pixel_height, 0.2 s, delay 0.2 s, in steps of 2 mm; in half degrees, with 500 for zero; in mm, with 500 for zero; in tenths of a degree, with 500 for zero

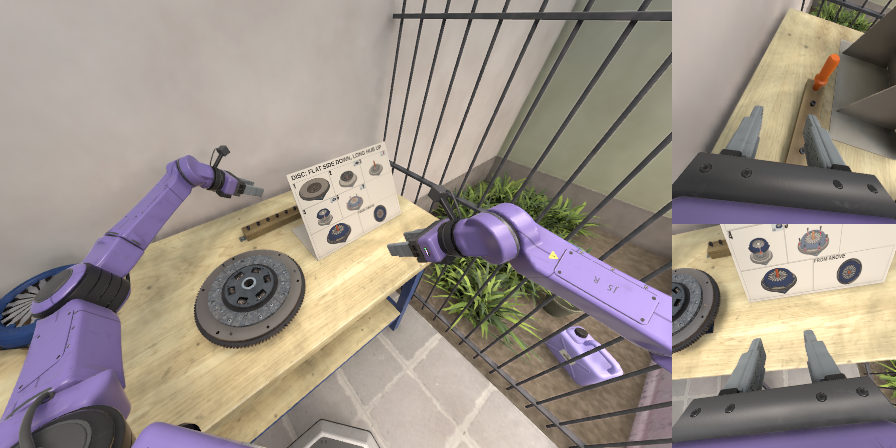R 155 390 354, -45 71 55, 77 0 63, 49. L -280 434 647, 55 62 57, 72 -1 -69, 52. Base. Camera 1427, 0 68 73, 100 0 0

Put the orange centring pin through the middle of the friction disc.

R401242518 L253187497 B500500409
